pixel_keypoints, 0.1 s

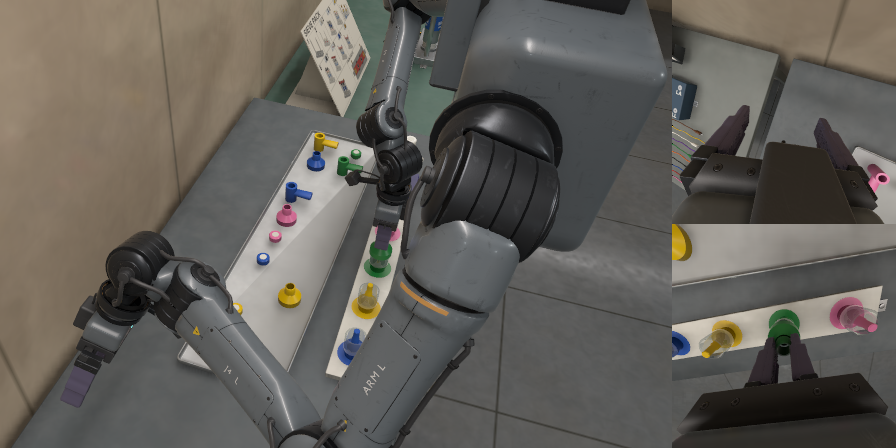R 101 33 1302, -10 72 68, 25 -65 72, 21. L -357 214 879, -48 78 39, 5 -42 91, 94. Base. Camera 1010, 9 -72 -68

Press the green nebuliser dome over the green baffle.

R555462504544530509547520498 L283629500 B500500500
